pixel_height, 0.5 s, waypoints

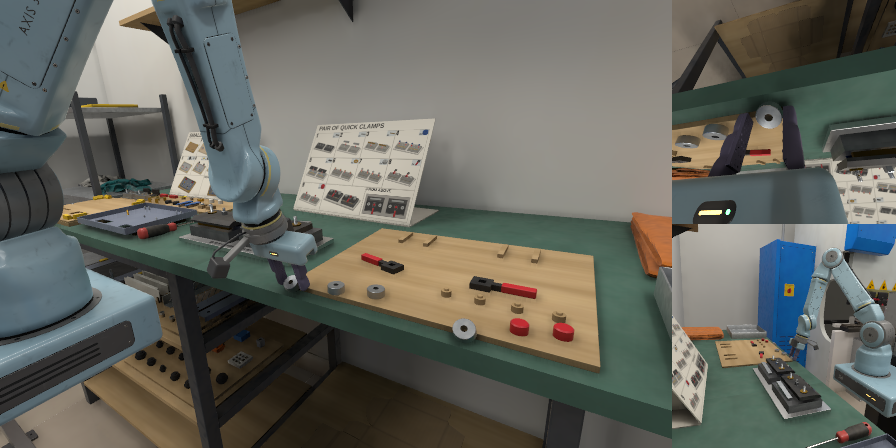R -102 245 544, 17 96 23, -83 1 56, 37. Base. Camera 267, -2 28 96, 100 6 0

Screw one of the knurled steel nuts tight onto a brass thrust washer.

R283277021500500500486 B500500500
